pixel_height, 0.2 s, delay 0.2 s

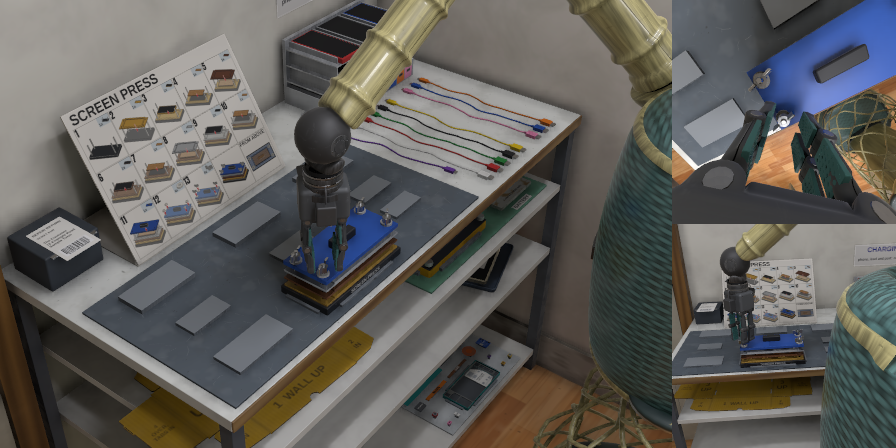R -24 989 1257, 0 100 0, 99 0 12, 33. Base. Camera 1107, 0 59 81, 100 0 0

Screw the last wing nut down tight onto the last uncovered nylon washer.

R323252121500391499500 B500500500
